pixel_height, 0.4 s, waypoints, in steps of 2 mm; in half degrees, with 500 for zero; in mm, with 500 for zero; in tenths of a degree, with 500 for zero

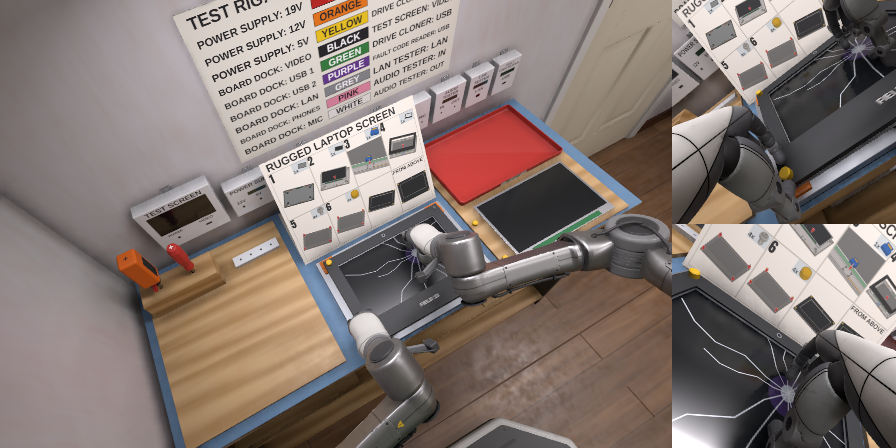R 114 895 444, -1 100 1, -43 -2 90, 34, tips 14 16 125, 16 85 127, 7 47 80, -11 43 71. L -8 892 241, 1 100 1, 46 0 -89, 11, tips 16 -31 123, 18 -70 124, 7 -47 80, -11 -44 71. Base. Camera 1726, -9 85 53, 99 10 0

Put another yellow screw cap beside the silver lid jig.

R415258411501500500505t499495503i500500499m500500500r500500500 L371337417500499501494t500495500i501505500m500500500r500500500 B500500500
